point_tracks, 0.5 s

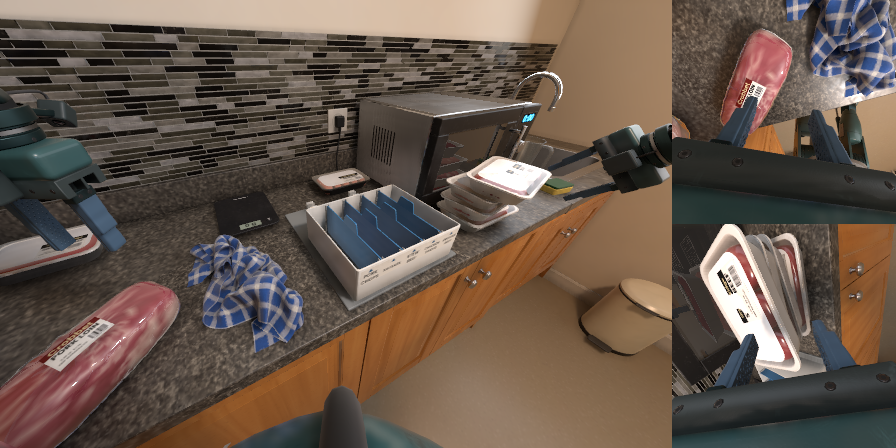R 511 -96 502, -31 25 92, 35 93 -13, 63. L -321 20 288, 0 80 60, 100 1 -2, 59. Base. Head 1 37. Camera 1324, 0 -80 -60
0: (649.0, 151.3, 0.391)
1: (554.5, 163.7, 0.507)
2: (572.5, 197.2, 0.496)
10: (0.4, 144.1, 0.215)
11: (115.2, 238.9, 0.287)
12: (55.0, 238.1, 0.289)
base: (0.000, 0.000, 0.000)
head: (0.023, 0.638)

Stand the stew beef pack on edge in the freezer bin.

0: (631.7, 176.2, 0.420)
1: (547.1, 169.6, 0.526)
2: (553.5, 203.8, 0.534)
head: (0.022, 0.636)
